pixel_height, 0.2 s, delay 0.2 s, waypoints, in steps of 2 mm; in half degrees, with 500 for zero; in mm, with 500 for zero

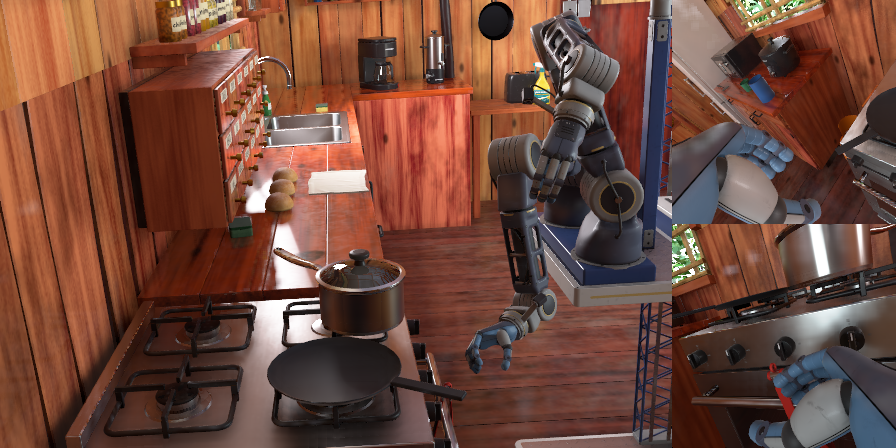R 267 753 1362, -13 39 -91, -99 -13 8, 37, tips 13 14 104, 17 64 105, 3 64 106, -10 65 102. L 313 348 1203, -28 95 9, 33 0 94, 42, tips 13 -12 105, 18 -67 105, 3 -66 105, -10 -67 102. Camera 1588, -2 31 95, 100 6 0

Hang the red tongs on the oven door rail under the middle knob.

done
